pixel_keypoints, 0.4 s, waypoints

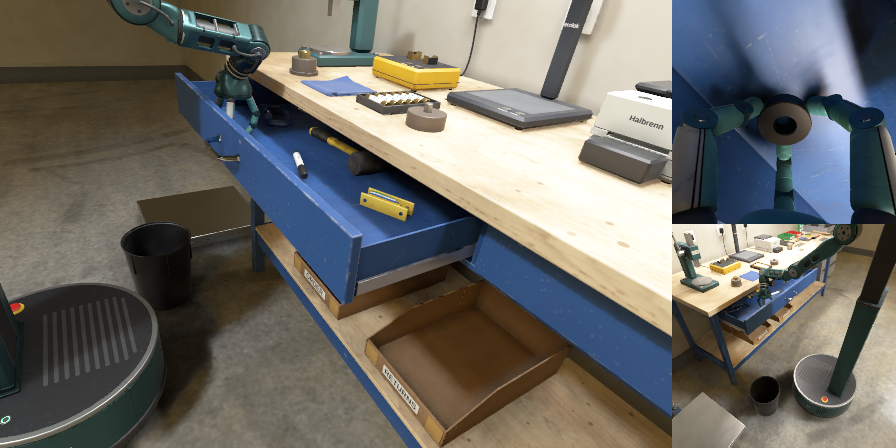R -276 -255 1107, -9 85 51, 87 31 -37, 53, tips 0 -34 153, 31 18 152, -30 18 152. Camera 1138, 9 -85 -51

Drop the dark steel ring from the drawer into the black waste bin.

R397280490391345487406352493t500530486i461478477m538478478
